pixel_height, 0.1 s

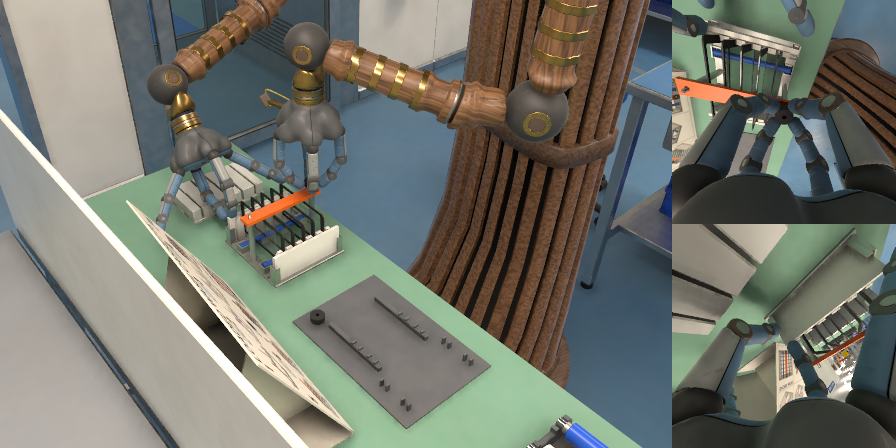R -228 863 1149, 41 76 -51, 48 -65 -58, 21, tips 0 -20 179, 146 0 157, 0 20 179, -146 0 157. L -54 792 1158, 0 100 0, -13 0 99, 24, tips 0 22 178, 21 0 179, 0 -21 178, -22 0 179. Base. Camera 928, 0 62 79, 100 0 0

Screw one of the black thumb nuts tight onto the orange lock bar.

R226212062501500501485t500500500i499500500m497490496r500500500 L309180134501500500485t500495498i492500496m500507497r508500496 B500500500
